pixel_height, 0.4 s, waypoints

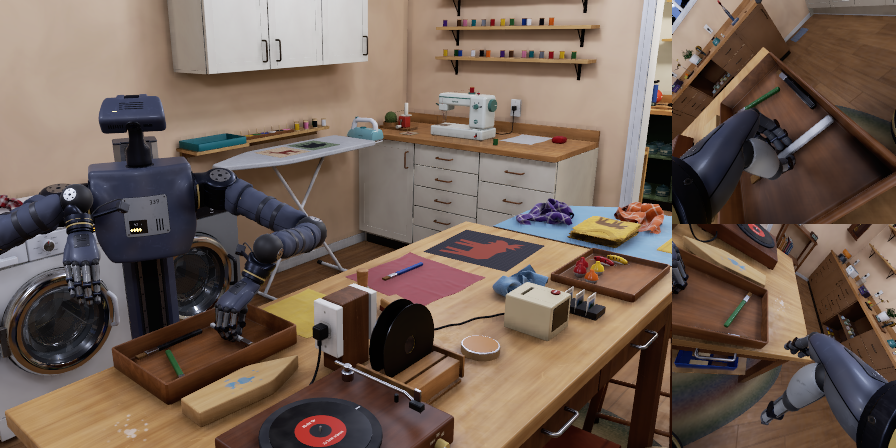R -574 582 1367, 0 100 0, 35 0 -94, 96, tips 15 -12 123, 21 106 124, 4 106 125, -13 107 122, -28 104 102. L -264 712 1398, 0 100 0, 77 0 64, 16, tips 15 -32 124, 21 -62 126, 4 -62 125, -13 -63 122, -27 -65 110. Base. Camera 734, -1 30 95, 100 2 0

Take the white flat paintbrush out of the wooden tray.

L232331022500500500484t500500500i500502500m500508500r500508500l500510500
